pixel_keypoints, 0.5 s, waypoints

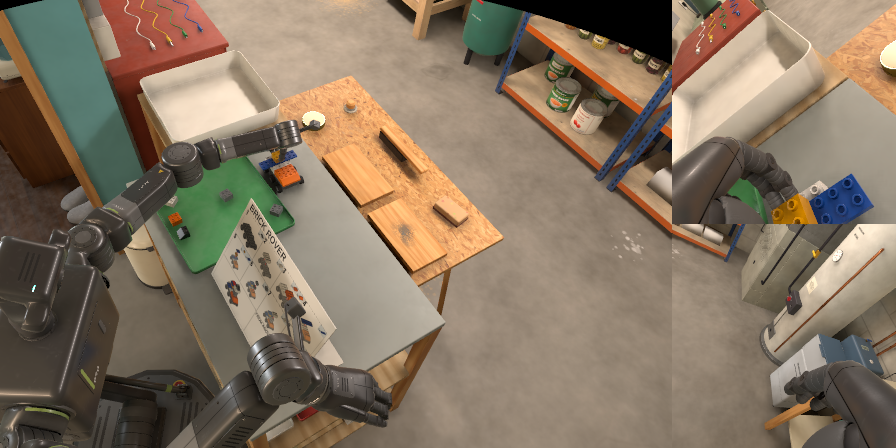R 16 294 842, -6 58 81, 100 1 7, 96, tips 15 -12 123, 21 106 124, 4 106 125, -13 107 122, -28 104 102. L -191 -228 1650, -6 56 83, 53 72 -45, 25, tips 15 -27 124, 24 -67 125, 7 -67 125, -10 -42 56, -22 -42 51. Base. Camera 1298, 6 -58 -81

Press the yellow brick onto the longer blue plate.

R515726498 L440364510443407512439397508t505458480i497523492m498522490r500500500l501501501 B500500500
